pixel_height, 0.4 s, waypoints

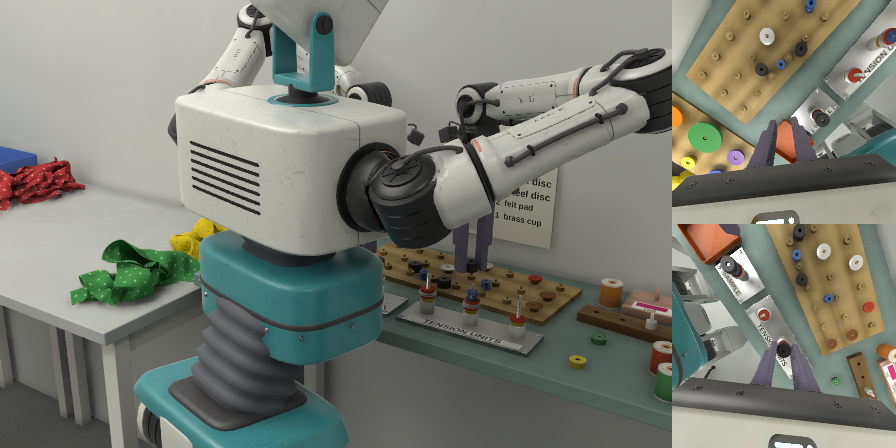R 220 474 1186, 0 100 0, 96 0 29, 25. L 58 499 1342, 0 100 0, 23 0 -97, 26. Base. Camera 585, 0 33 95, 100 0 0

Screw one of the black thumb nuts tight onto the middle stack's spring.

R472271099500500500489 L366242086 B500500500
